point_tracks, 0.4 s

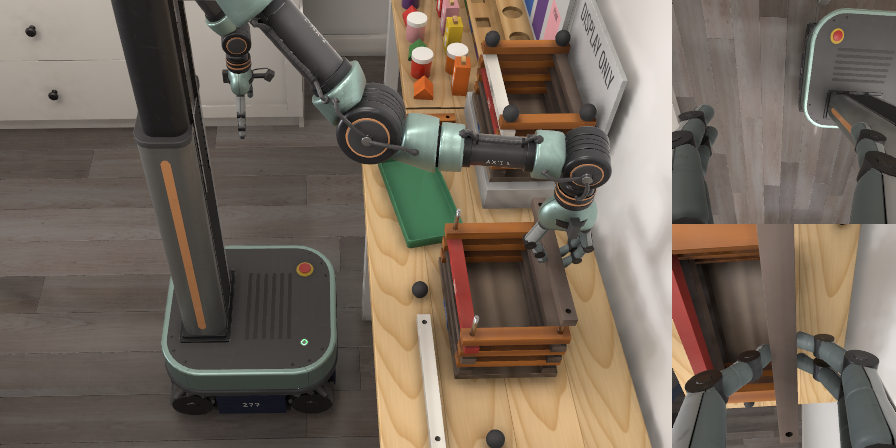R 368 53 1337, 1 64 77, 100 -3 0, 18, tips 0 -18 144, 12 17 146, -12 17 146. L -233 -283 2009, -1 64 77, 2 77 -64, 126, tips 0 75 145, 12 -74 147, -12 -74 147. Base. Camera 2044, 1 -64 -77
0: (568.1, 208.0, 1.244)
1: (541.8, 254.6, 1.336)
2: (564.1, 254.0, 1.337)
3: (0.000, -0.018, 0.144)
4: (0.012, 0.017, 0.146)
5: (-0.012, 0.017, 0.146)
10: (239.1, 74.2, 1.916)
11: (241.5, 131.3, 1.962)
12: (244.7, 92.0, 2.055)
13: (0.000, 0.075, 0.145)
14: (0.012, -0.074, 0.147)
15: (-0.012, -0.074, 0.147)
base: (0.000, 0.000, 0.000)

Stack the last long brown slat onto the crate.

0: (566.6, 212.0, 1.253)
1: (544.8, 257.9, 1.345)
2: (558.3, 257.5, 1.345)
3: (0.000, 0.010, 0.130)
4: (0.012, -0.006, 0.137)
5: (-0.012, -0.004, 0.137)
10: (239.1, 74.2, 1.916)
11: (241.4, 131.3, 1.962)
12: (244.6, 92.0, 2.055)
